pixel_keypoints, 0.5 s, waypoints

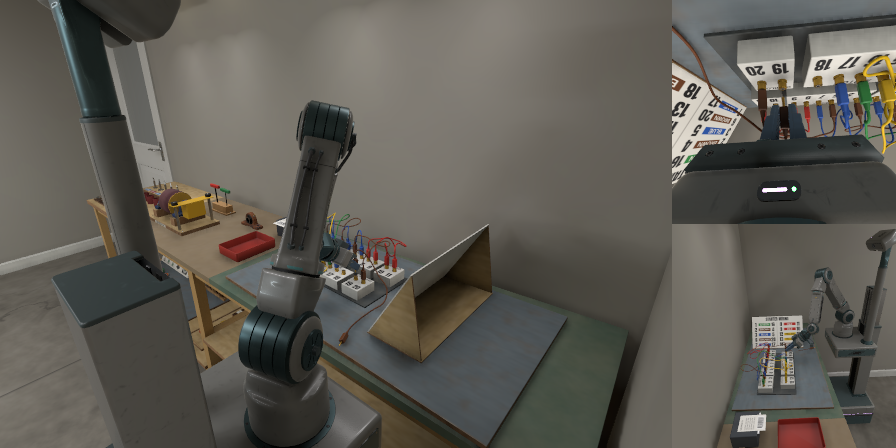R 54 128 1107, 57 40 72, -70 -23 68, 12. Base. Camera 629, -4 -93 -36

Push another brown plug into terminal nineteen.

R494542501519563505514561498
